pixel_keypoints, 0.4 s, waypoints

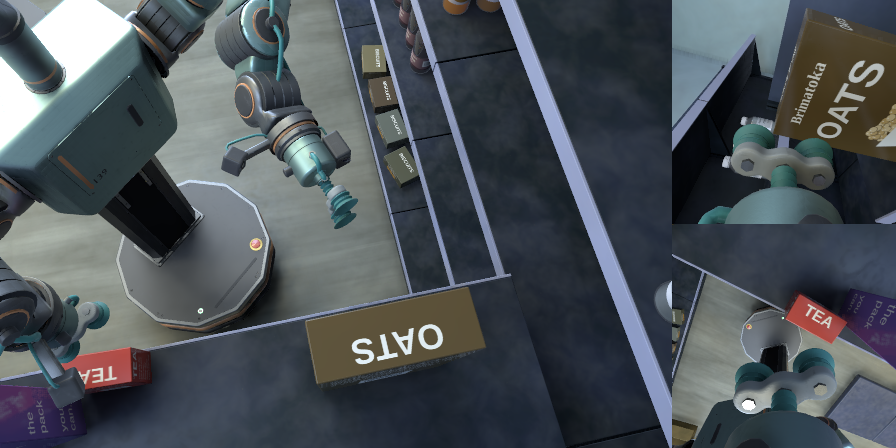R -297 126 615, 0 33 94, -60 76 -26, 40. L 12 -11 630, 53 80 -28, 0 33 94, 40. Camera 2119, 0 -33 -95

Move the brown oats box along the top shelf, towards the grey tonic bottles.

done
